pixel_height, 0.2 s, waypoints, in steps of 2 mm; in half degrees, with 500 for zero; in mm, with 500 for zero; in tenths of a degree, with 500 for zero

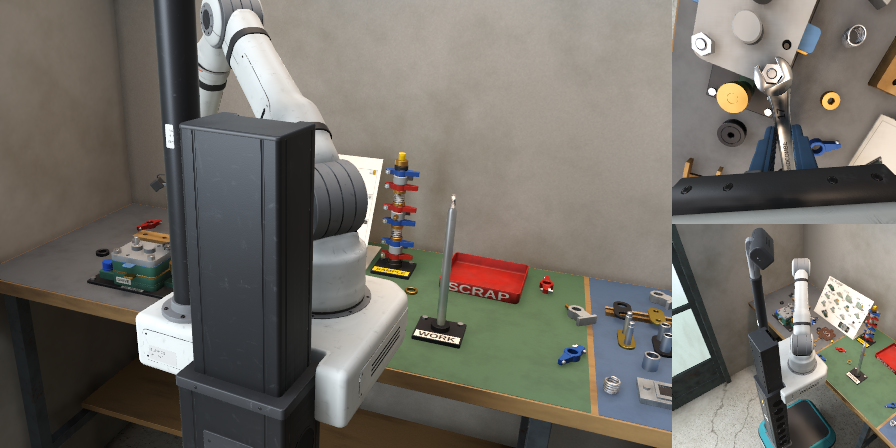R -312 562 1347, 0 100 2, -13 -2 99, 18. Base. Camera 1459, 1 35 94, 100 -3 0

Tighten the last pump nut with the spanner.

R196244448497513500482 B500500499
